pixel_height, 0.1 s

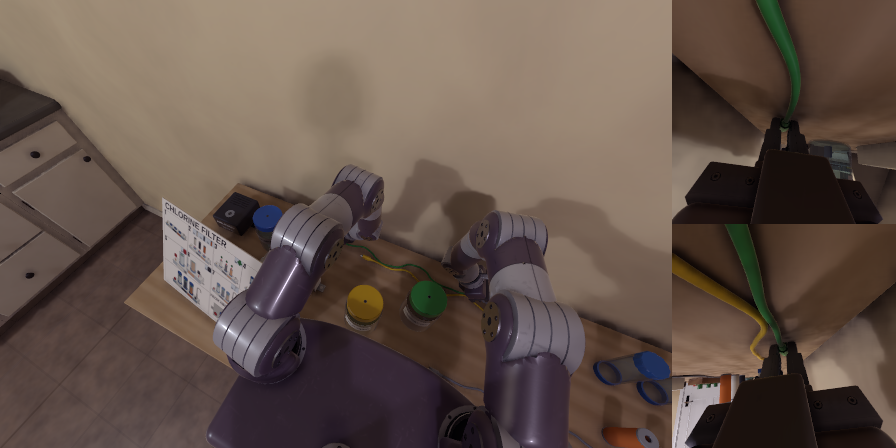R 472 815 300, 67 71 -21, 31 0 95, 13. L -29 815 548, -57 71 41, -57 2 -82, 13. Base. Camera 833, 0 81 58, 100 0 0

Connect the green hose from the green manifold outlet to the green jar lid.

R490294044514506512487 L326229038494502483487 B500500500
